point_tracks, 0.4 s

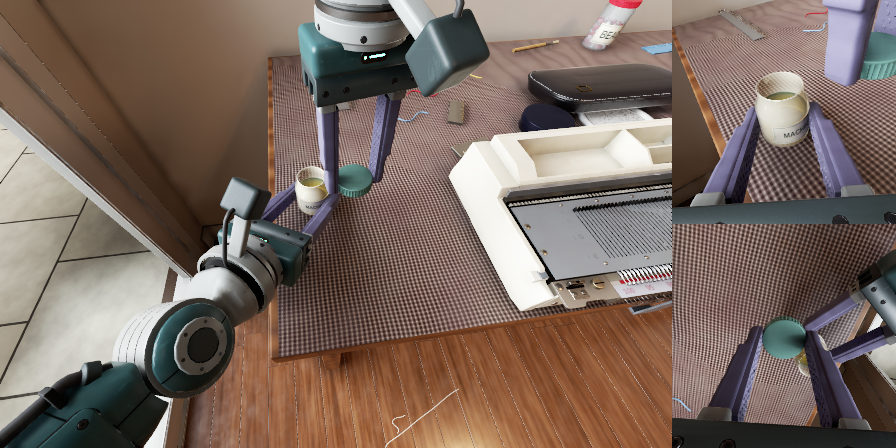R 19 -52 291, 1 57 82, -95 27 -18, 39. L -29 -38 363, 35 -53 77, 93 31 -20, 43. Camera 298, 0 -56 -83
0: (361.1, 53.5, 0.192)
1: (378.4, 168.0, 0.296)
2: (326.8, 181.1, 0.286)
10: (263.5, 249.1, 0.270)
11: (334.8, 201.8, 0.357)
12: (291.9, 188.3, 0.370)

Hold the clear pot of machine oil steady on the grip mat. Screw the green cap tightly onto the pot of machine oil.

0: (307.7, 62.7, 0.212)
1: (337.0, 167.2, 0.316)
2: (295.6, 177.4, 0.307)
10: (271.0, 260.7, 0.267)
11: (337.7, 209.1, 0.354)
12: (300.9, 197.3, 0.365)
